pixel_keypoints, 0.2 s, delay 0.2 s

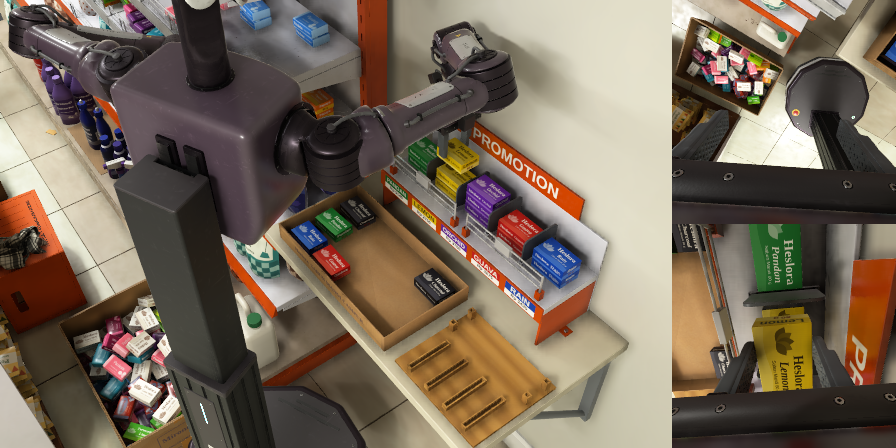R 274 -180 1778, 5 70 71, 82 -44 37, 55. L -327 -153 1819, 5 70 72, 85 34 -39, 110. Base. Camera 2240, -5 -70 -72

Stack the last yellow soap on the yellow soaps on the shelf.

R619332507605402508627385506 L353343500 B500500500
